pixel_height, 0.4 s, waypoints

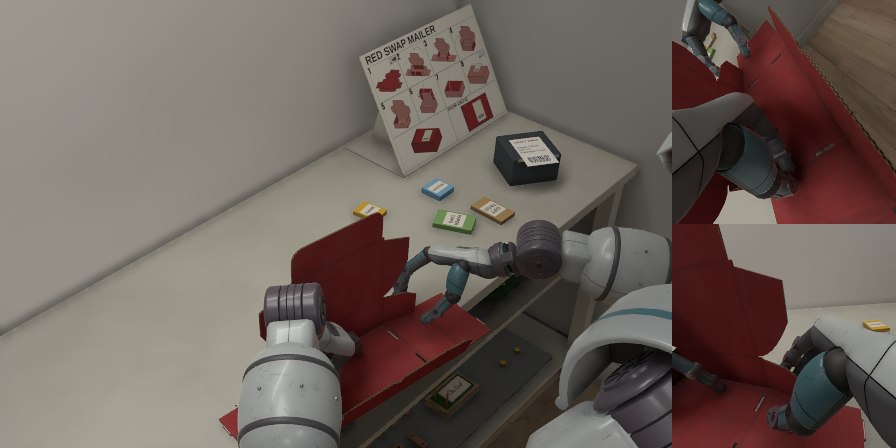R 148 1105 1218, -59 73 -34, -66 -18 73, 50, tips 21 23 153, 30 94 155, 6 93 154. L -44 1130 1039, -34 94 4, -69 -22 -69, 61, tips 20 -34 156, 29 -50 144, 6 -181 133. Base. Camera 1154, 0 60 80, 100 0 0

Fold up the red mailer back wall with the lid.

R406325050500523500499i500499500m500501500 L309385020498500500486t499488498i500507496m500500500 B500500500
